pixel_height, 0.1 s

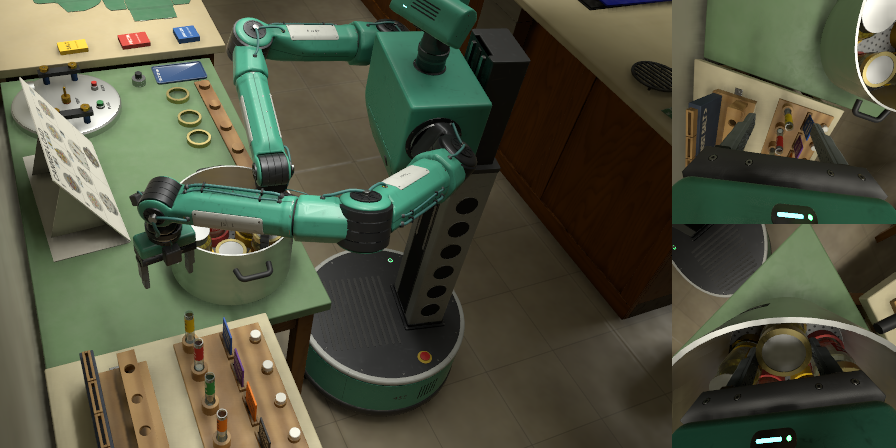R -17 1257 1182, 0 100 0, -11 0 -99, 72. L -210 1125 920, 0 100 1, 85 0 53, 82. Base. Camera 1392, 9 71 70, 99 -12 0

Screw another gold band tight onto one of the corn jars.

R266236119500547500490 L166273266500500500500 B500500500
